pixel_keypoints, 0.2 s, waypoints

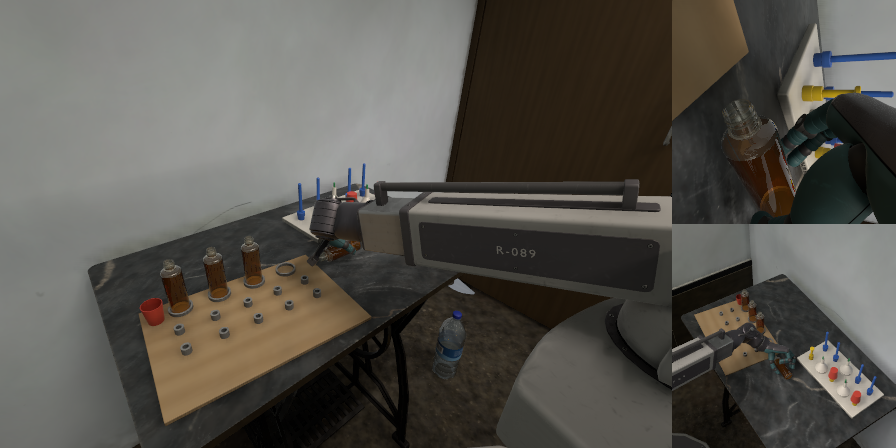R 22 55 883, 54 49 69, -56 -40 72, 50, tips 15 15 122, 23 80 123, 6 80 123, -9 32 78, -18 32 70. Base. Camera 499, 1 -88 -48

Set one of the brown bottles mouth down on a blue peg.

R487486503515537503502521497t500500500i500500500m500500500r500500499l500500501 B500500500
